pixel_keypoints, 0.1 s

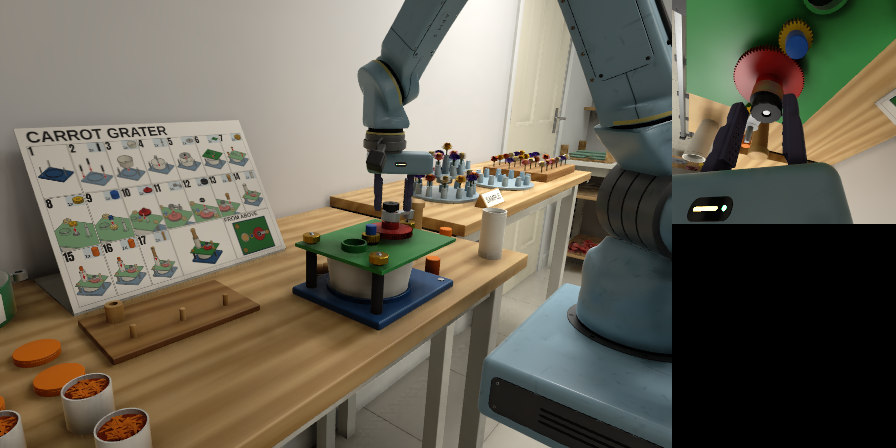R 77 -35 769, -2 96 29, -100 -2 0, 37. Camera 328, 2 -96 -28

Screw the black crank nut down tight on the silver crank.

R550361491560467507532472474
